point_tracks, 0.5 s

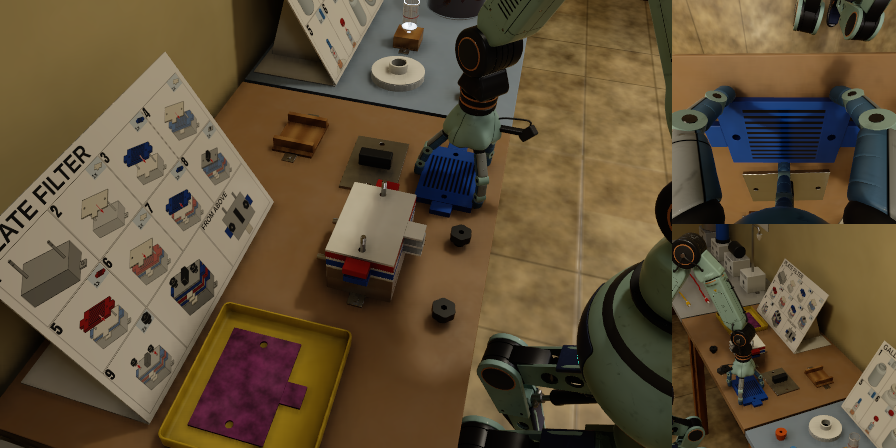R 226 -86 1046, 0 69 72, -74 48 -47, 124, tips 0 -68 148, 57 31 148, -67 39 147. Camera 707, 0 -69 -72
0: (472.8, 119.7, 0.960)
1: (486.6, 157.5, 1.080)
2: (434.8, 193.6, 1.012)
3: (0.000, -0.068, 0.148)
4: (0.057, 0.031, 0.148)
5: (-0.067, 0.039, 0.147)

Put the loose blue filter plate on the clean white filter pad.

0: (475.5, 108.3, 0.943)
1: (486.2, 149.5, 1.059)
2: (439.8, 181.6, 1.000)
3: (0.000, -0.063, 0.149)
4: (0.047, 0.028, 0.149)
5: (-0.055, 0.032, 0.151)
